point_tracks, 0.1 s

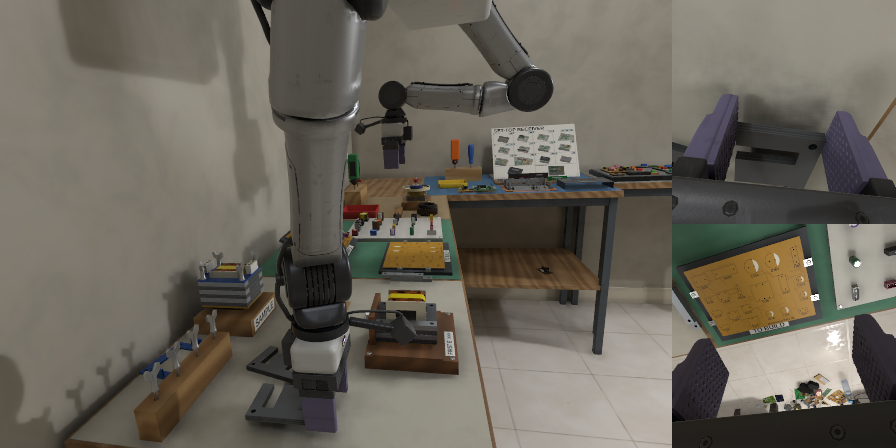R 162 -170 1118, 6 97 25, 30 -26 92, 94. L -11 227 525, 7 97 25, -20 26 -95, 64. Base. Camera 379, -7 -97 -25
0: (392.7, 115.7, 1.088)
1: (390.3, 163.5, 1.066)
2: (397.5, 158.6, 1.171)
10: (318.9, 314.2, 0.496)
11: (319.0, 422.6, 0.486)
12: (333.0, 379.2, 0.565)
base: (0.000, 0.000, 0.000)

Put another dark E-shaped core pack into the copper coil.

0: (392.8, 115.6, 1.088)
1: (390.3, 163.4, 1.066)
2: (397.5, 158.5, 1.170)
10: (339.3, 280.2, 0.498)
11: (340.3, 384.7, 0.493)
12: (350.1, 350.9, 0.563)
